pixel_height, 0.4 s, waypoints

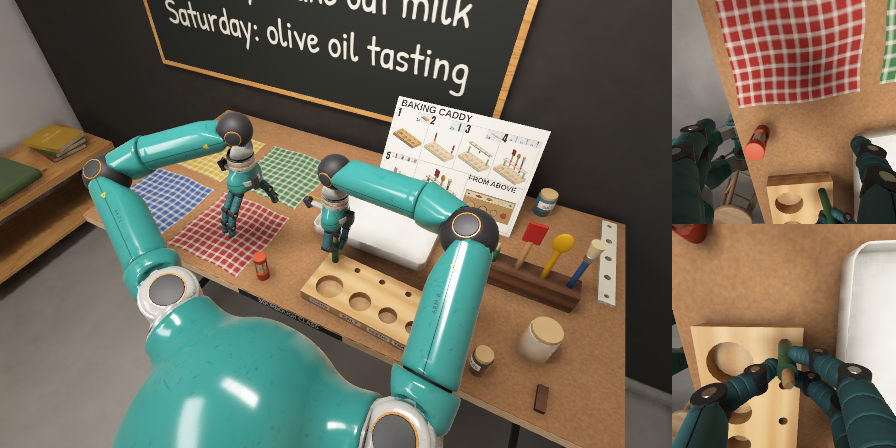R -3 734 649, 0 100 2, 46 -2 89, 4, tips 0 -12 144, 12 12 146, -12 6 146. L -207 673 699, 0 100 -1, 65 1 76, 126, tips 0 75 145, 12 -74 147, -12 -74 147. Base. Camera 828, 0 71 70, 100 0 0

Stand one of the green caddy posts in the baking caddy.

R335248081499500500496t500525486i500477489m500482490 L251212155500500500500 B500500500
